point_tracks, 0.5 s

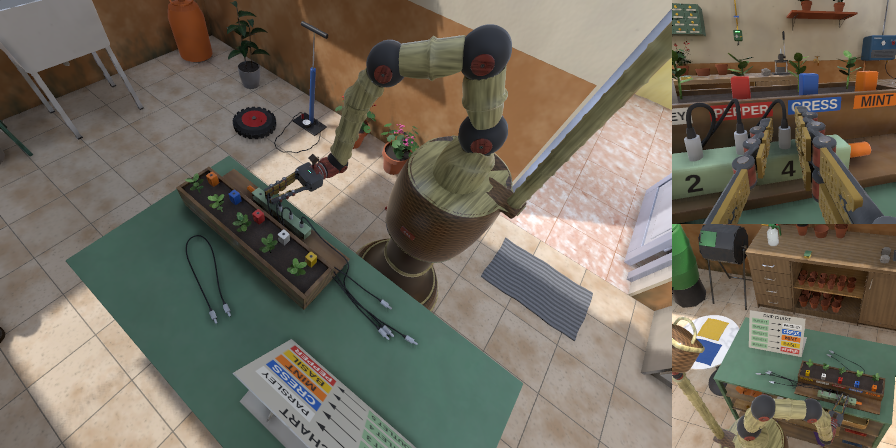R -210 -95 1045, -78 48 -40, -62 -70 35, 26. Base. Camera 920, 9 -54 -84
0: (301.8, 179.5, 1.094)
1: (276.3, 199.3, 1.037)
2: (268.8, 190.3, 1.053)
base: (0.000, 0.000, 0.000)

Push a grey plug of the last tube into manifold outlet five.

0: (310.9, 174.8, 1.098)
1: (284.6, 193.1, 1.044)
2: (277.7, 183.9, 1.061)
